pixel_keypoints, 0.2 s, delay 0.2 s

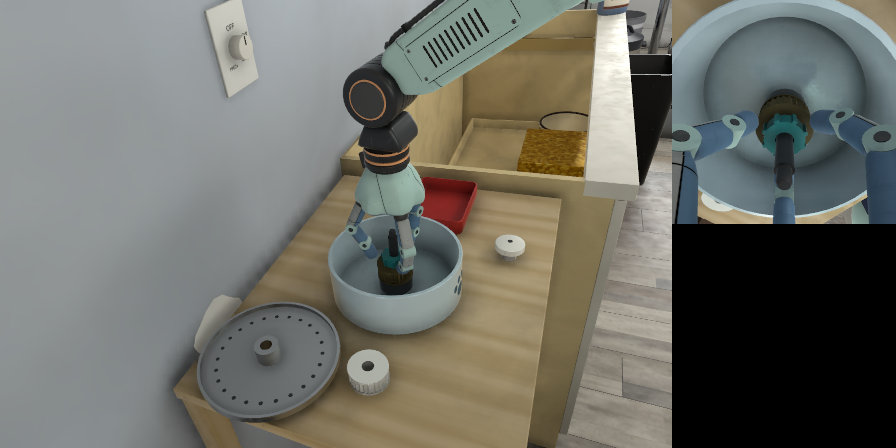R 86 41 727, 12 81 57, 97 4 -26, 50, tips 0 -33 146, 28 17 147, -28 17 147. Base. Camera 1373, -13 -81 -57

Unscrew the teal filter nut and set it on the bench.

R551437500535536503577543497t500503500i498499500m503498500 B500500500
